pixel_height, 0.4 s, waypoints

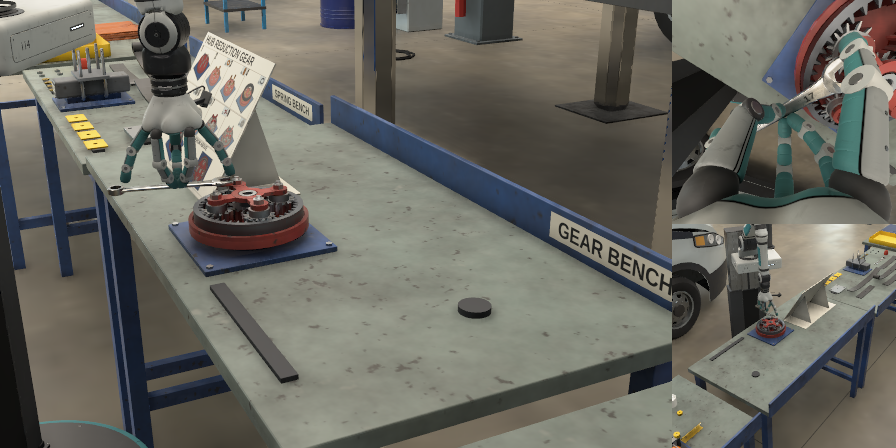R -281 477 1435, 0 100 0, 15 0 -99, 7, tips 0 -10 145, 90 -29 145, 6 11 146, -6 10 146, -89 -29 145. Base. Camera 584, -1 37 93, 100 2 0

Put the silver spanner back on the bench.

R180158141500499500493t500519487i500500500m490484488r510484488l500500500 B500500500
